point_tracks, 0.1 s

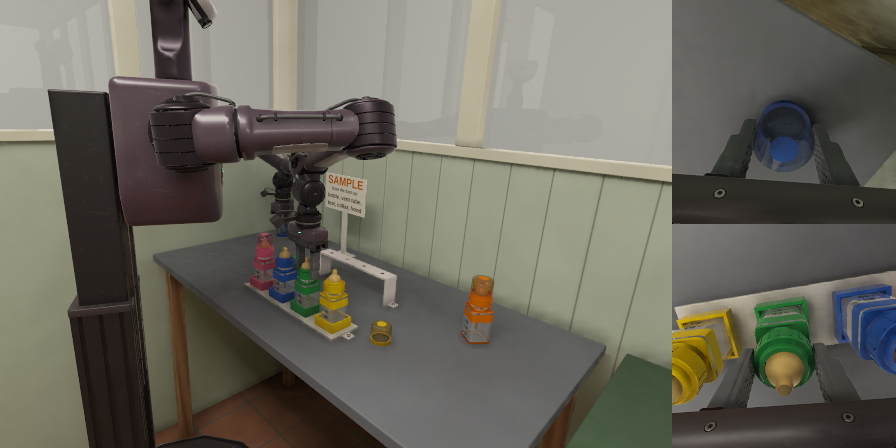R -74 120 1026, -3 96 27, -63 -23 74, 50. L -227 21 1687, -4 96 27, 42 -23 88, 48. Base. Camera 518, 4 -96 -27
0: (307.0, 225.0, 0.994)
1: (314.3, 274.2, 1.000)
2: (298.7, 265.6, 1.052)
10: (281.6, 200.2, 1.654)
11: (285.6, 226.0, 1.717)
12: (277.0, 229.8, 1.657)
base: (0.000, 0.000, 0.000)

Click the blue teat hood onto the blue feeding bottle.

0: (307.1, 225.1, 0.995)
1: (312.7, 273.7, 1.004)
2: (300.1, 266.1, 1.050)
10: (281.6, 199.9, 1.651)
11: (285.1, 226.0, 1.710)
12: (277.7, 229.3, 1.659)
